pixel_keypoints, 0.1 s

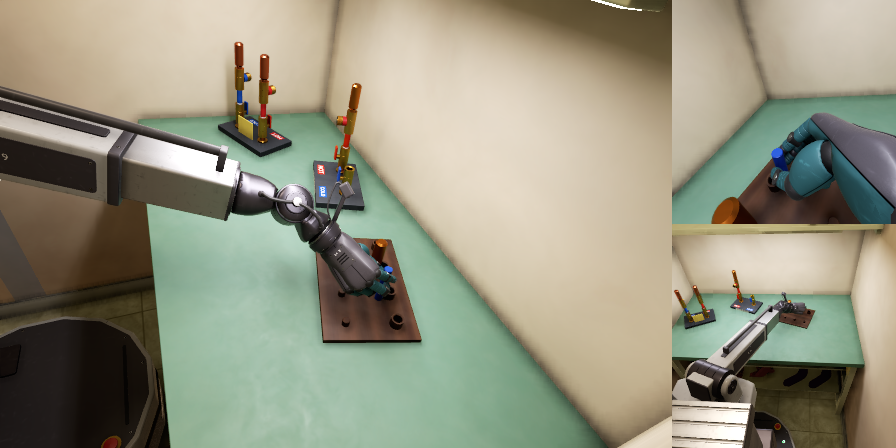R 95 102 726, 58 37 72, 41 64 -65, 11, tips 15 35 122, 24 61 122, 6 61 122, -9 31 78, -18 32 69. Base. Camera 605, 15 -76 -64

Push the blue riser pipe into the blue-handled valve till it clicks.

R513549500545571495550583505t501512496i499495499m499493497r500499496l502499497 B500500500
